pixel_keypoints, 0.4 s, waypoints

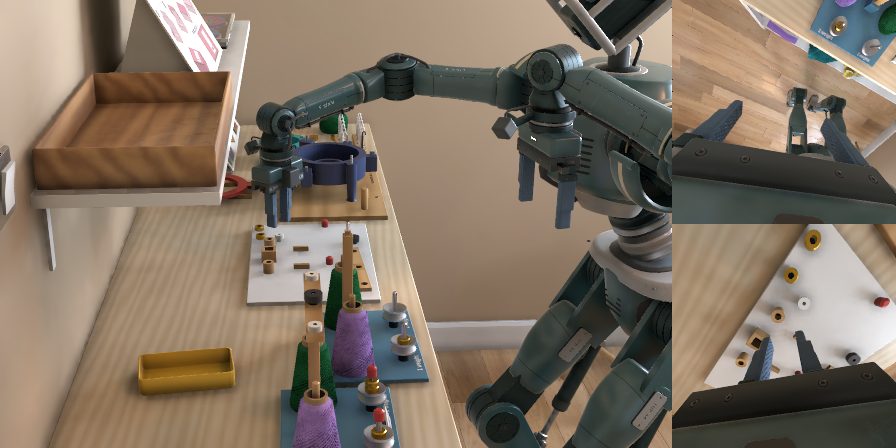R -117 -12 2086, 1 93 36, 58 -30 76, 32. L 309 -27 1516, 0 93 36, -27 -35 90, 110. Base. Camera 830, 0 -93 -36

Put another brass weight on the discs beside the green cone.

R424407531416492532434482530 L711356500
